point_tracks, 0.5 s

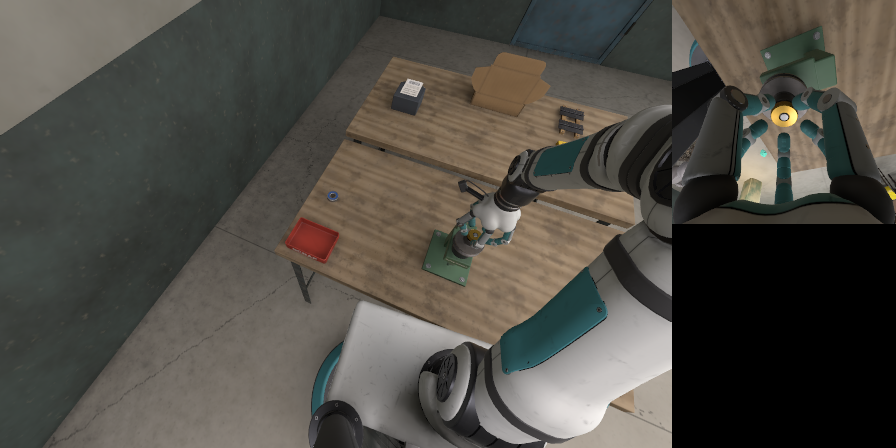R 382 24 758, 0 50 87, 99 12 -7, 45, tips 0 -31 146, 29 -9 146, 18 25 146, -18 25 146, -29 -9 146. Camera 924, 0 -50 -87
0: (498.9, 207.6, 0.654)
1: (464.2, 230.4, 0.761)
2: (488.9, 233.4, 0.756)
3: (0.000, -0.031, 0.146)
4: (0.029, -0.009, 0.146)
5: (0.018, 0.025, 0.146)
6: (-0.018, 0.025, 0.146)
7: (-0.029, -0.009, 0.146)

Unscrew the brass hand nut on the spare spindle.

0: (496.7, 210.0, 0.664)
1: (463.8, 232.2, 0.770)
2: (485.9, 235.0, 0.766)
3: (0.000, -0.022, 0.147)
4: (0.028, -0.009, 0.146)
5: (0.018, 0.024, 0.147)
7: (-0.028, -0.009, 0.146)
